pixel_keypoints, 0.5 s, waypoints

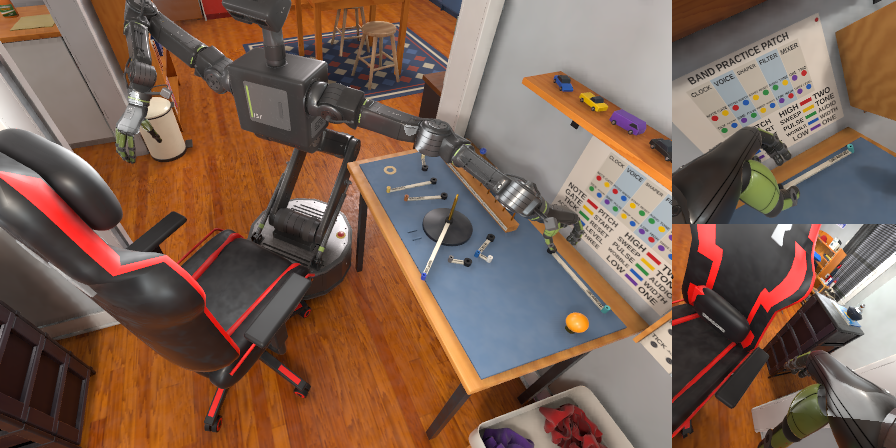R -607 -238 1158, 0 67 74, -44 66 -60, 96, tips 15 -12 123, 21 106 124, 4 106 125, -13 107 122, -28 104 102. L 608 50 978, 34 76 56, -93 37 7, 37, tips 15 -21 124, 24 -73 125, 7 -73 125, -10 -40 66, -21 -39 59. Base. Camera 1604, -1 -67 -74

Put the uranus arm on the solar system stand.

R294337500t500500500 L717470638707530605729521609t500501500r500500500l500500500 B500500500
